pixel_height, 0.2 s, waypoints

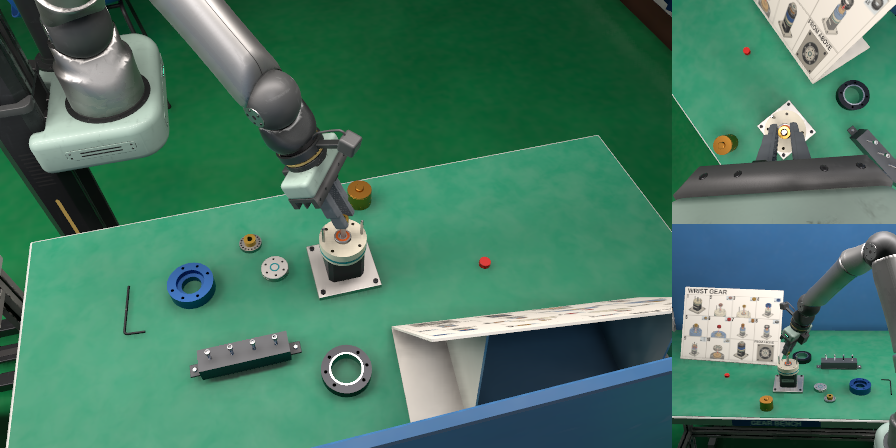R 0 676 537, 41 90 -15, -36 1 -93, 16. Camera 827, -1 79 61, 100 2 0

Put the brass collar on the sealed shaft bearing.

R341215149500500500484
